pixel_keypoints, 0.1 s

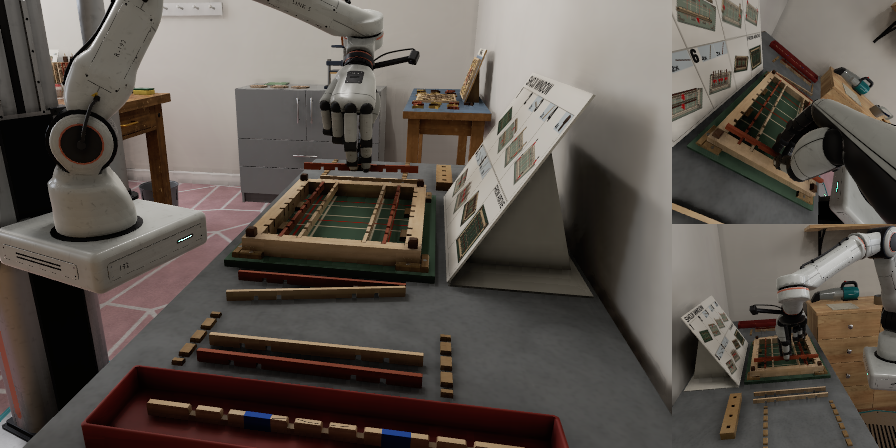R 51 -130 1058, -1 95 32, -20 31 -93, 1, tips 21 55 176, 34 77 178, 9 78 178, -14 60 80, -31 60 72. Camera 314, 0 -94 -34

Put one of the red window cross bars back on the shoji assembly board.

R523326474521416471521418476t502516494i498492497m500493497r500500500l501500500
